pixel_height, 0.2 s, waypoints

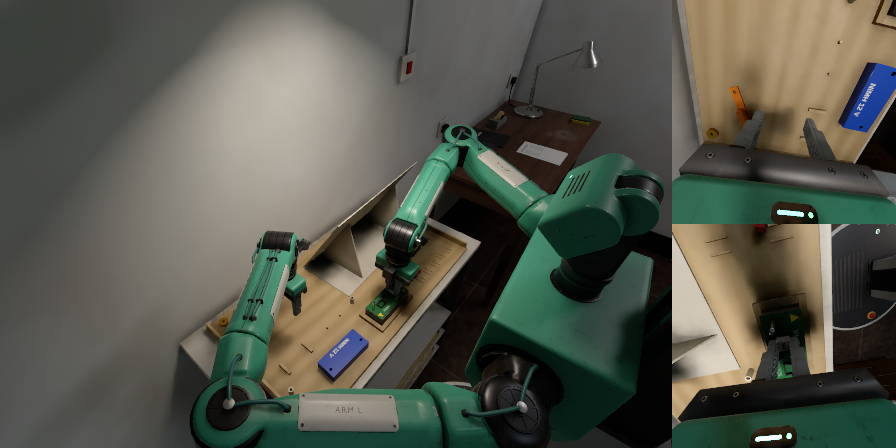R 158 804 645, -1 100 0, 74 0 -67, 17. L -133 755 558, -1 100 0, 75 0 -66, 57. Camera 882, -1 65 76, 100 1 0

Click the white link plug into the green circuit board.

R392286084500500500483 L287303126500500500500
